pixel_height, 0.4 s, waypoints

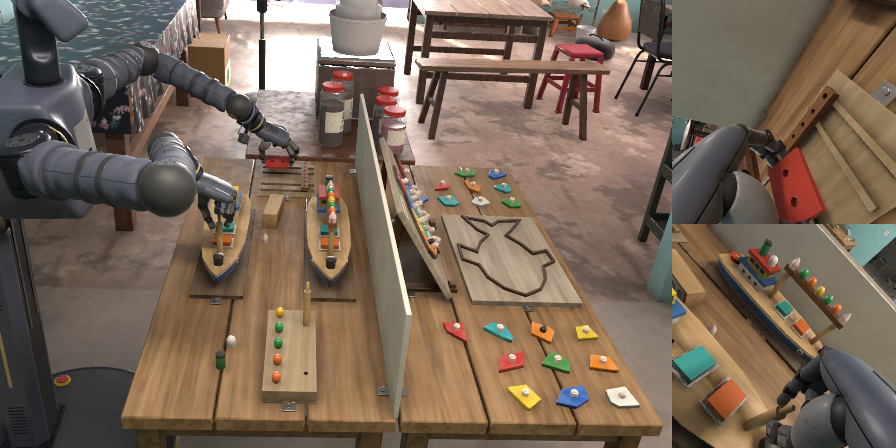R -220 768 1370, 2 100 0, 95 -2 30, 8, tips 15 31 124, 15 63 126, 7 45 63, -10 43 56, -22 42 51. L -129 849 1918, 0 93 38, -100 2 -3, 65, tips 15 -8 125, 24 -87 126, 6 -88 125, -9 -40 58, -21 -40 53. Camera 914, 3 48 88, 100 -6 0

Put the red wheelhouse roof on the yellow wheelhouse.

R218201203501501500504t500495500i500504500m500498508r500498507l500498504 L269159090495533504486t501476498i499512500m500514498r500500500l500499499
